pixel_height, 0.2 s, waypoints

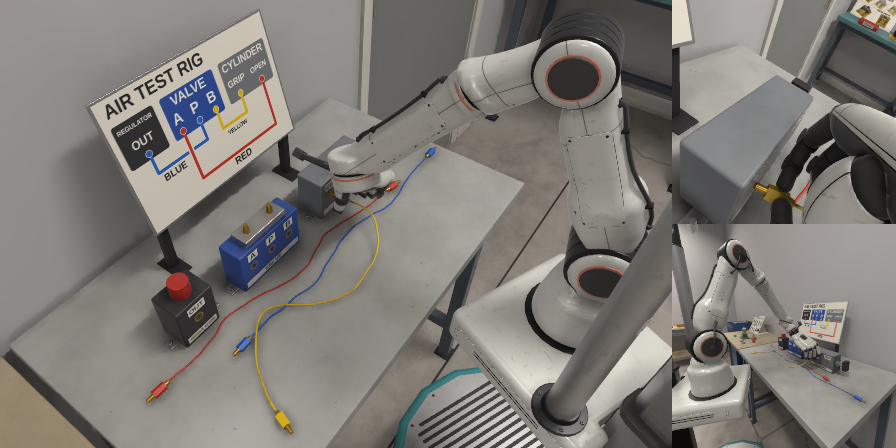R 21 904 901, -20 97 12, 44 -1 90, 0, tips 25 51 155, 29 79 157, 9 64 89, -14 62 79, -31 60 71. Base. Camera 957, 0 74 68, 100 0 0

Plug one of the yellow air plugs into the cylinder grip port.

R343199053500500500500t503519490i501482489m500500500r499500499l500500500 B500500500
